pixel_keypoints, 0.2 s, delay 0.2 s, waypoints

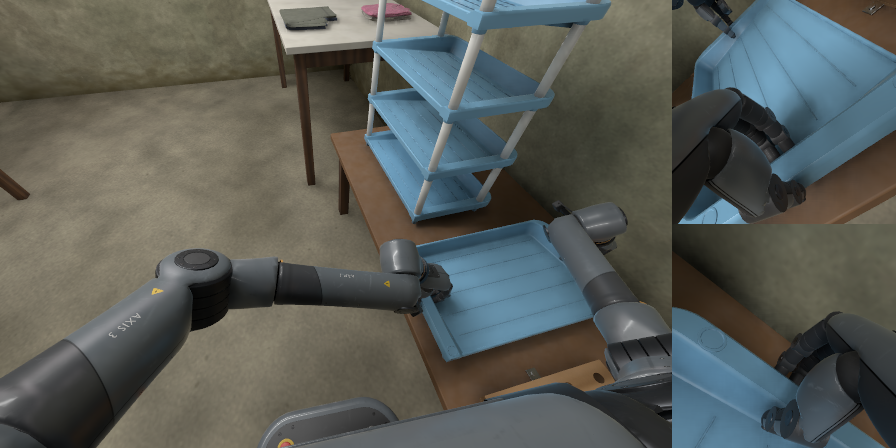R 672 86 760, 0 64 77, 97 -19 17, 29, tips 16 22 123, 25 67 125, 6 67 125, -13 42 57. L 228 187 675, 0 64 77, -97 19 -16, 30, tips 17 -24 123, 26 -71 124, 6 -71 125, -15 -70 121. Base. Head -10 50. Camera 1183, 0 -64 -77

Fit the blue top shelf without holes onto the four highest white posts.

R772496477733539481744536478t508552474i498471488m500474487r500499500 L606567473584606479597601475t507451473i498530489m500518494r501508498 B500500500
